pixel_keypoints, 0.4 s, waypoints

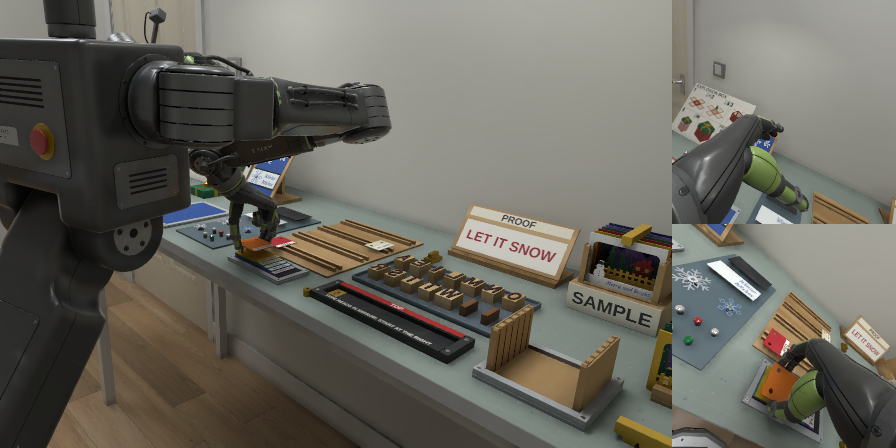R -176 33 1099, -2 95 30, 72 -20 67, 52, tips 15 12 125, 24 79 126, 7 79 125, -10 41 58, -22 41 52. L -264 -330 1220, 84 49 24, -7 53 -84, 96, tips 15 12 123, 21 -106 124, 4 -106 125, -13 -107 122, -28 -104 102. Base. Camera 1229, 4 -95 -30

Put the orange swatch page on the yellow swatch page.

R415443503405529507427520498t501508499i499496500m500497500r500500500l501499501 L341245500381300500393278500 B500500500
